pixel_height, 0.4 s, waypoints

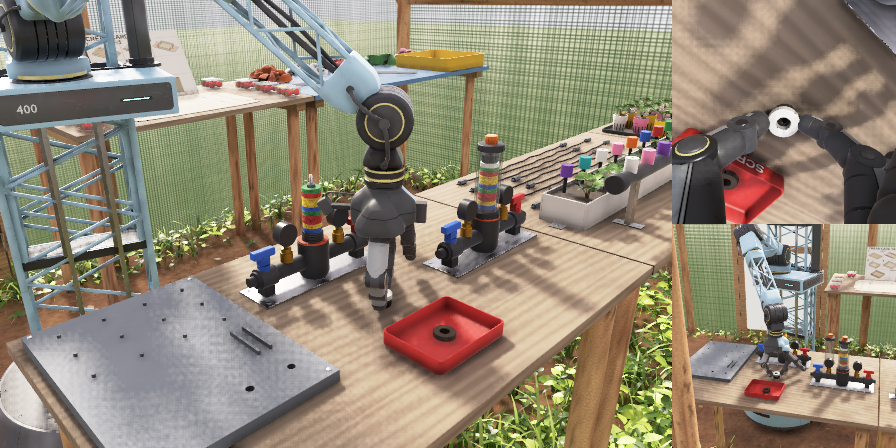R 65 447 828, -1 100 0, 24 0 97, 28, tips 0 -27 176, 30 124 158, 0 24 178, -30 121 160. Camera 459, -1 37 93, 100 2 0

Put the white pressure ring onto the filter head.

R381286014500500500483t500509497i500486512m500488496r500489509
